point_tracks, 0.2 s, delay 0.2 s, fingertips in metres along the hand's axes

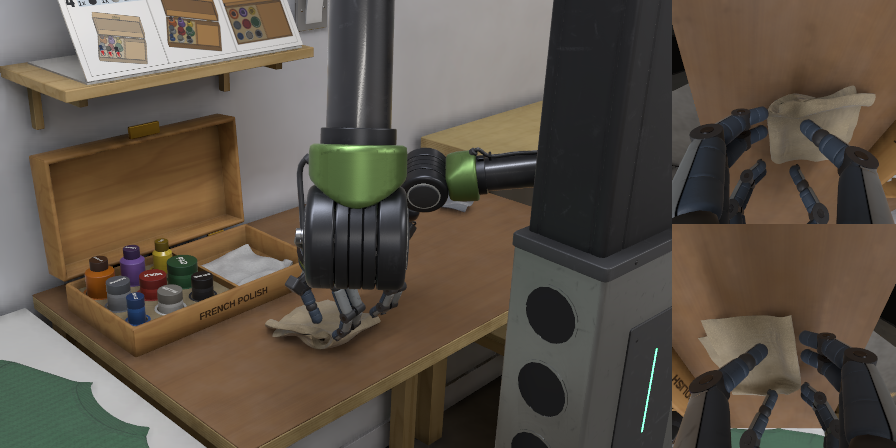R 50 125 1405, -13 95 29, 74 29 -60, 35, tips 0 -27 146, 12 25 147, -12 26 146. L -10 151 1342, 5 85 52, -75 -31 58, 35, tips 0 27 146, 12 -25 147, -12 -25 147. Base. Camera 1527, 1 -92 -39
0: (377.1, 230.3, 1.370)
1: (353.3, 294.4, 1.421)
2: (379.2, 306.1, 1.388)
3 thumb: (0.000, -0.027, 0.146)
4 index: (0.012, 0.025, 0.147)
5 middle: (-0.012, 0.026, 0.146)
10: (323.8, 256.0, 1.279)
11: (315.3, 313.7, 1.358)
12: (341.7, 327.1, 1.326)
13 thumb: (0.000, 0.027, 0.146)
14 index: (0.012, -0.025, 0.147)
15 middle: (-0.012, -0.025, 0.147)
base: (0.000, 0.000, 0.000)

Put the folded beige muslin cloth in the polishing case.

0: (375.1, 249.2, 1.371)
1: (351.2, 312.4, 1.422)
2: (374.4, 323.7, 1.393)
3 thumb: (0.000, -0.023, 0.145)
4 index: (0.012, 0.022, 0.146)
5 middle: (-0.012, 0.023, 0.146)
10: (329.6, 272.7, 1.292)
11: (322.2, 329.3, 1.370)
12: (347.3, 341.8, 1.340)
13 thumb: (0.000, 0.024, 0.145)
14 index: (0.012, -0.023, 0.146)
15 middle: (-0.012, -0.023, 0.146)
